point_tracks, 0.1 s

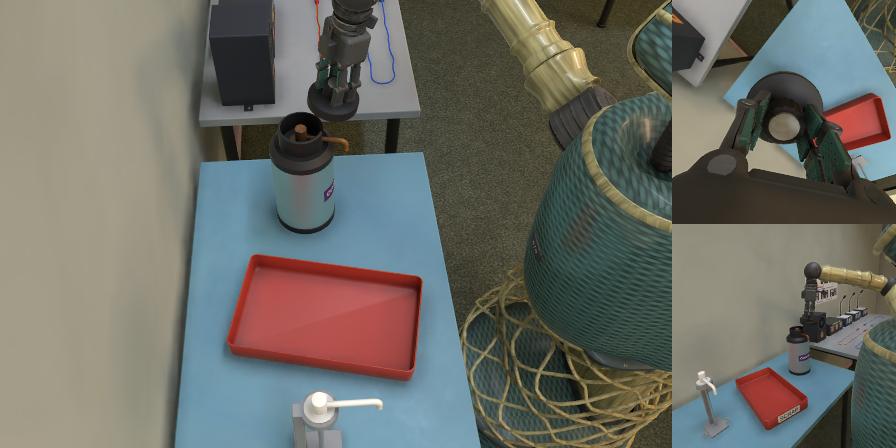R 0 -272 1238, -15 57 80, 54 73 -42, 45. Camera 1198, 0 -59 -81
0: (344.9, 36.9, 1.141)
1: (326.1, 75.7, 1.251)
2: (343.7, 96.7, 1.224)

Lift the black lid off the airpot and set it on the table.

0: (368.6, 39.5, 1.162)
1: (346.2, 76.9, 1.270)
2: (357.7, 96.3, 1.245)
